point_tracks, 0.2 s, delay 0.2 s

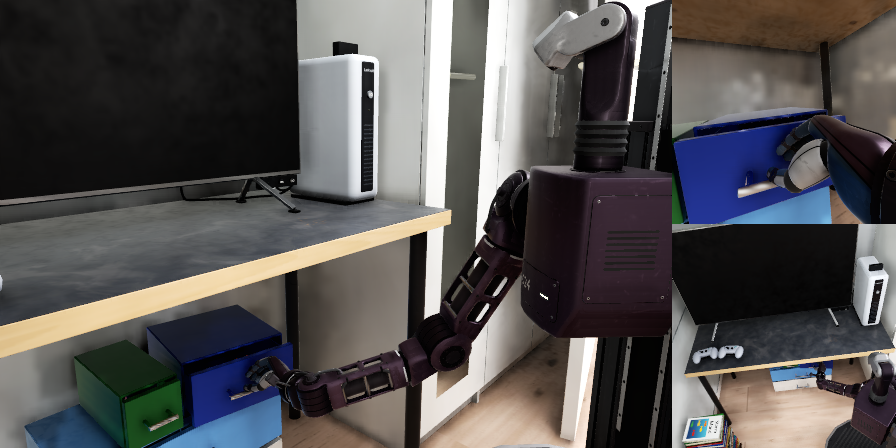R -186 341 1058, -81 46 35, 2 -58 81, 19, tips 15 25 104, 17 56 106, 3 56 105, -10 57 103, -22 59 92. Camera 933, 0 -98 -21
0: (292.4, 360.1, 1.016)
1: (247.5, 387.9, 1.042)
2: (250.4, 372.9, 1.074)
3: (0.015, 0.025, 0.104)
4: (0.017, 0.056, 0.106)
5: (0.003, 0.056, 0.105)
6: (-0.010, 0.057, 0.103)
7: (-0.022, 0.059, 0.092)

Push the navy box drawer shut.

0: (282.8, 354.2, 1.048)
1: (239.3, 383.1, 1.071)
2: (243.0, 365.8, 1.109)
3: (0.008, 0.017, 0.105)
5: (0.003, 0.058, 0.106)
7: (-0.024, 0.059, 0.092)
